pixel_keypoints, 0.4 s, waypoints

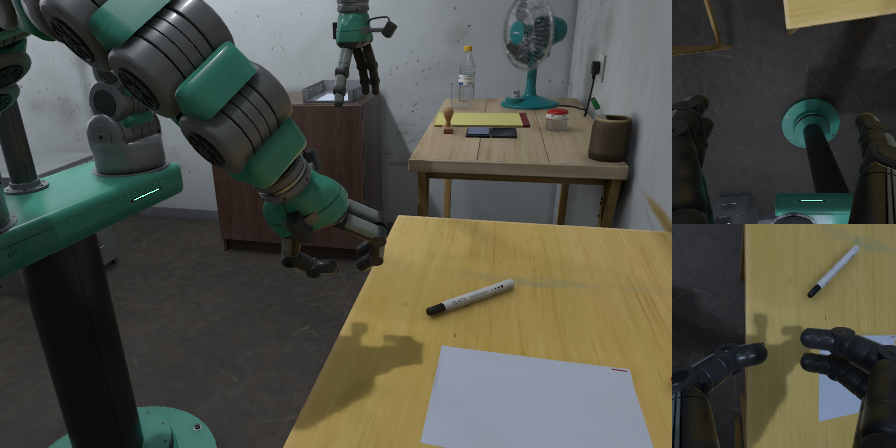R 17 51 646, 46 63 63, 89 -29 -36, 26, tips 0 -22 130, 12 21 130, -12 21 130. L 39 -258 1047, 5 93 37, -45 35 -82, 126, tips 0 75 145, 12 -74 147, -12 -74 147. Camera 398, -4 -93 -37

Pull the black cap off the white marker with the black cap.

R526504594566576587596578560t500500500i500501500m500501500
